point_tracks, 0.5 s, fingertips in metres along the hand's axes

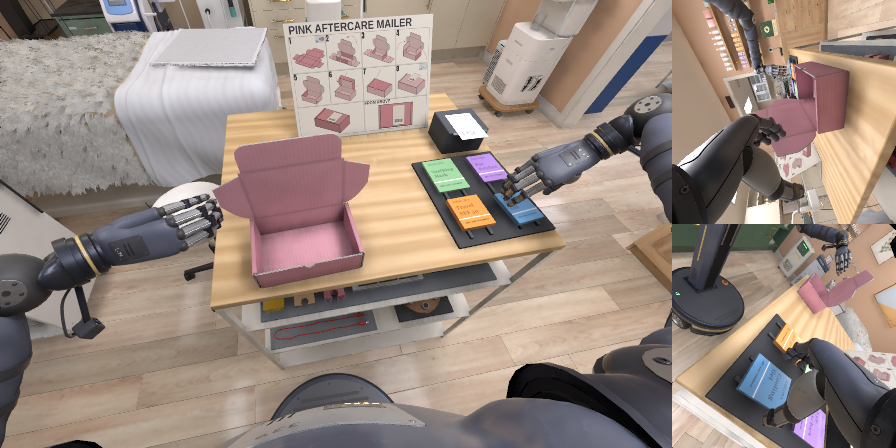R 449 -66 624, -5 44 90, -96 24 -17, 87, tips 15 -5 124, 21 98 125, 4 98 126, -13 99 122, -28 98 106. L -256 -9 480, 11 -46 88, -99 5 15, 78, tips 15 0 124, 21 -93 125, 4 -93 125, -13 -94 121, -28 -94 107. Base. Head -8 54. Camera 1412, 0 -59 -81
0: (572.6, 161.0, 0.516)
1: (548.1, 189.5, 0.633)
2: (509.3, 199.7, 0.615)
3 thumb: (0.015, -0.005, 0.124)
4 index: (0.021, 0.098, 0.125)
5 middle: (0.004, 0.098, 0.126)
6 ring: (-0.013, 0.099, 0.122)
7 little: (-0.028, 0.098, 0.106)
10: (141.1, 256.0, 0.374)
11: (166.6, 219.2, 0.487)
12: (216.7, 216.5, 0.473)
13 thumb: (0.015, 0.000, 0.124)
14 index: (0.021, -0.093, 0.125)
15 middle: (0.004, -0.093, 0.125)
16 ring: (-0.013, -0.094, 0.121)
17 little: (-0.028, -0.094, 0.107)
base: (0.000, 0.000, 0.000)
head: (-0.141, 0.944)

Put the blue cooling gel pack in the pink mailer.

0: (558.7, 175.5, 0.547)
1: (537.8, 200.2, 0.664)
2: (500.6, 210.1, 0.645)
3 thumb: (0.015, -0.004, 0.124)
6 ring: (-0.013, 0.098, 0.121)
10: (141.2, 256.1, 0.374)
11: (166.6, 219.3, 0.487)
12: (216.7, 216.6, 0.473)
16 ring: (-0.013, -0.094, 0.122)
17 little: (-0.028, -0.094, 0.108)
